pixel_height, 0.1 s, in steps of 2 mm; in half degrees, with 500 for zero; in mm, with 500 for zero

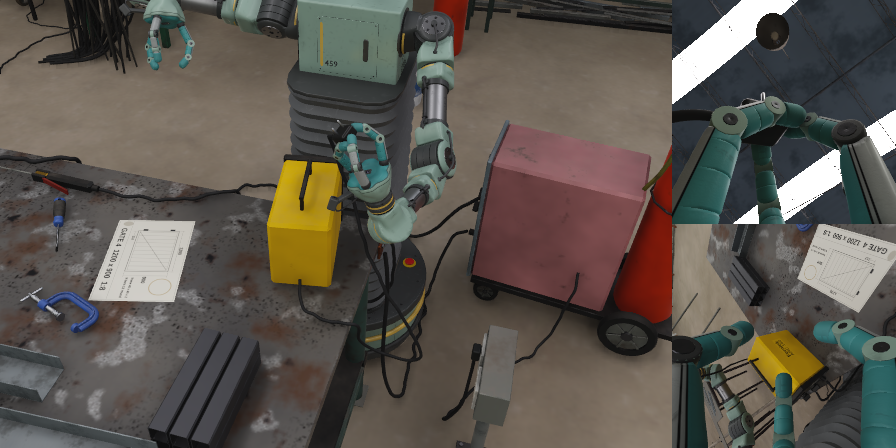R -400 790 1484, 3 73 -68, 19 67 72, 62, tips 0 -39 147, 34 19 146, -34 19 147. L 35 728 1080, -36 -93 0, -12 5 -99, 20, tips 0 6 139, 11 17 133, -3 -27 140. Camera 2003, 0 66 75, 100 -1 0

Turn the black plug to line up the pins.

R164060607500500500501t500501500i500500500m500500500 L311140629486478467511t504481482i462479482m519552461
